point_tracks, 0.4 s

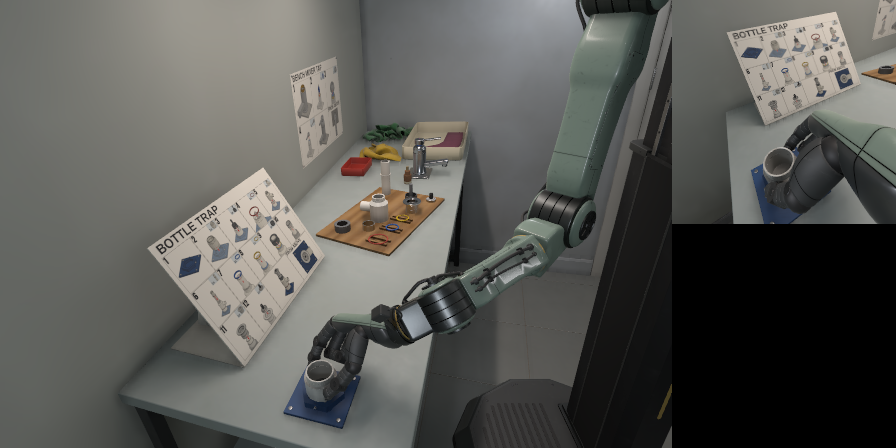R -24 271 717, -53 85 3, -45 -32 83, 33, tips 22 21 148, 21 91 149, 8 54 76, -14 52 67. Base. Camera 617, -10 -88 -47
0: (357.8, 319.0, 0.713)
1: (328.2, 385.2, 0.695)
2: (315.6, 366.4, 0.739)
3: (0.022, 0.021, 0.148)
4: (0.021, 0.091, 0.149)
5: (0.008, 0.054, 0.076)
6: (-0.014, 0.052, 0.067)
base: (0.000, 0.000, 0.000)

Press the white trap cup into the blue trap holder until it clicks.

0: (356.1, 323.1, 0.713)
1: (325.6, 386.7, 0.703)
2: (316.8, 373.3, 0.734)
3: (0.023, 0.056, 0.139)
4: (0.025, 0.056, 0.140)
